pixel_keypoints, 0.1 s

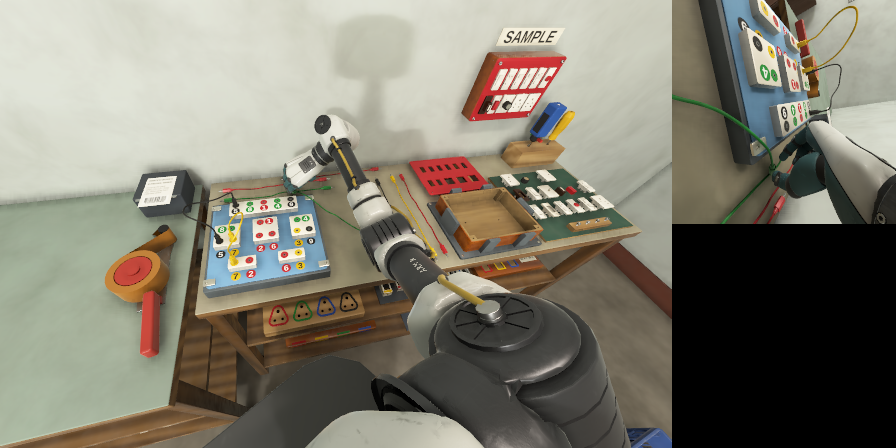R -125 -112 786, -38 25 89, -74 50 -46, 7, tips 15 32 125, 15 64 126, 7 43 74, -10 40 66, -22 40 59. Base. Head -38 46. Camera 578, 5 -64 -77

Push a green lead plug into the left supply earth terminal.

R466407482458433482454436487t500501500i500498500m500500500r500500499l500499501 B500500500
